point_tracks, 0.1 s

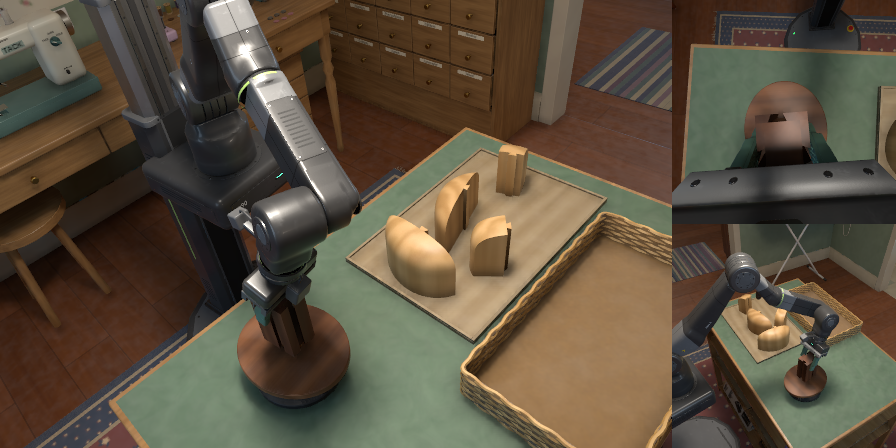R -93 126 866, -14 56 82, 61 -60 52, 52. Base. Camera 840, -14 -73 -67
0: (280.3, 264.8, 0.768)
1: (260.0, 318.7, 0.847)
2: (290.3, 287.8, 0.884)
base: (0.000, 0.000, 0.000)

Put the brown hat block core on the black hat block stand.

0: (282.2, 270.6, 0.776)
1: (264.3, 321.3, 0.857)
2: (290.0, 294.8, 0.889)
